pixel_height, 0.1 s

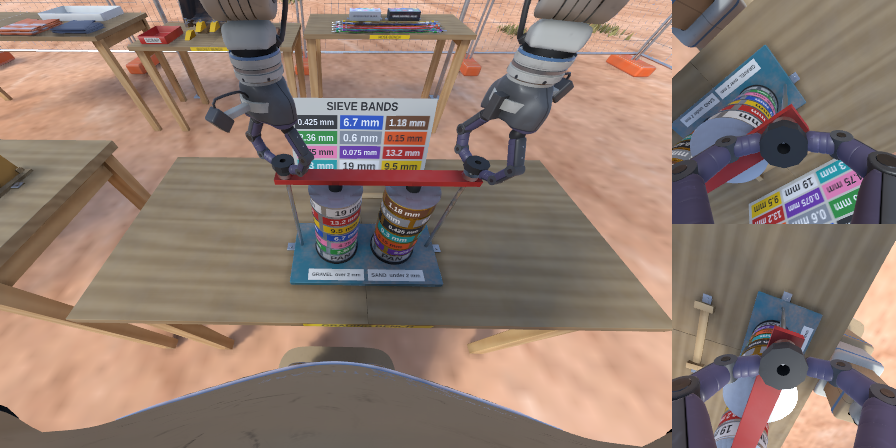R 246 266 316, 0 100 -1, 29 -1 -96, 31, tips 0 -25 130, 0 23 130. L -94 266 321, 1 100 -1, -82 1 57, 32, tips 0 24 130, 0 -24 130. Base. Camera 547, 0 80 59, 100 0 0

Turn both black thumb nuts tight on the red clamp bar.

R472170281500555500485t500507497i500488495 L283168281500554500485t500494497i500512494 B500500500
